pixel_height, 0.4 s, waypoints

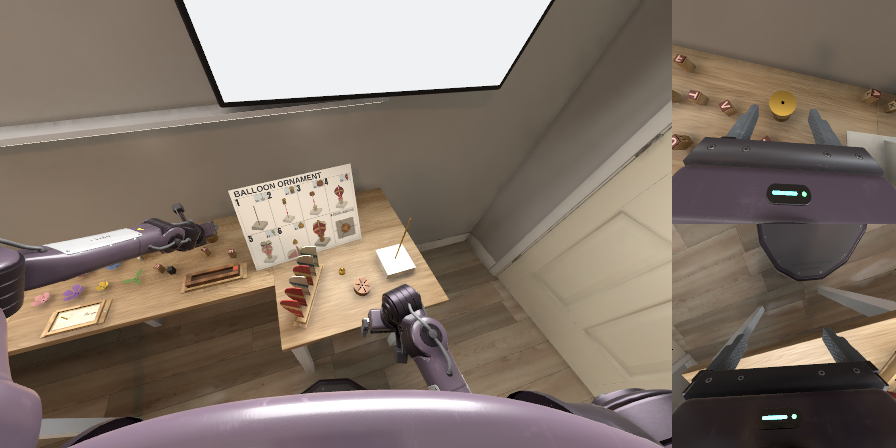R 141 685 180, 0 100 0, -100 0 -5, 110. L -485 645 514, -29 70 65, 91 0 41, 72. Base. Camera 738, 0 76 65, 100 0 0

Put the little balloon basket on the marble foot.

R384330053500500500500 L210235020 B500500500
